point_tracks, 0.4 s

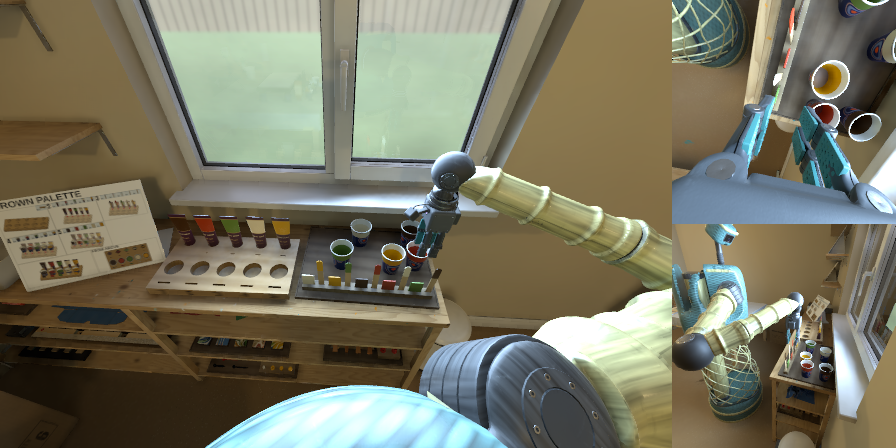R 249 59 707, -1 74 68, 9 -67 73, 36. Base. Head -37 42. Camera 742, 0 -74 -67
0: (437.4, 210.8, 0.626)
1: (427.0, 251.9, 0.686)
2: (423.5, 237.0, 0.728)
base: (0.000, 0.000, 0.000)
head: (-0.639, 0.732)

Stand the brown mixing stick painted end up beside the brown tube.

0: (460.6, 223.7, 0.625)
1: (448.6, 263.9, 0.685)
2: (443.8, 248.3, 0.726)
